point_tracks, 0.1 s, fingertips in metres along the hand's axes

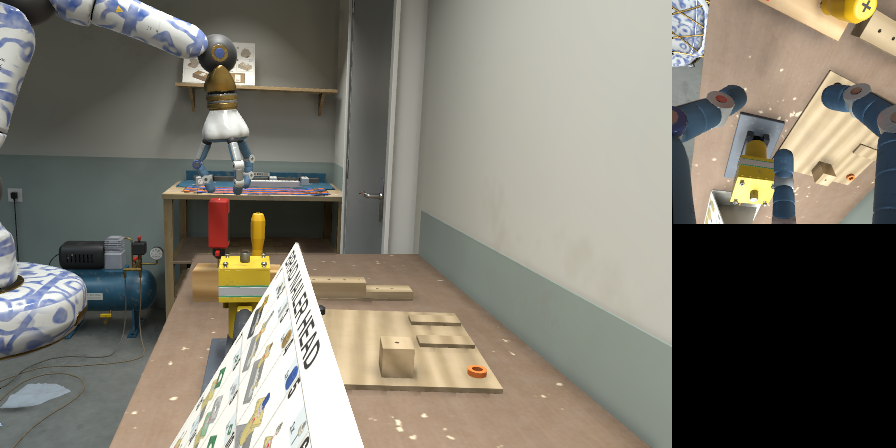R -211 -79 1103, 6 97 23, 100 -5 -5, 65, tips 0 -40 147, 35 20 147, -36 20 147. Base. Camera 400, 3 -98 -18
0: (223.7, 123.4, 1.075)
1: (209.2, 185.0, 1.105)
2: (251.1, 182.7, 1.100)
3 thumb: (0.000, -0.040, 0.147)
4 index: (0.035, 0.020, 0.147)
5 middle: (-0.036, 0.020, 0.147)
base: (0.000, 0.000, 0.000)

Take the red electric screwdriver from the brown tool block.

0: (217.5, 122.5, 1.125)
1: (203.9, 181.5, 1.154)
2: (244.3, 178.8, 1.155)
3 thumb: (0.000, -0.041, 0.147)
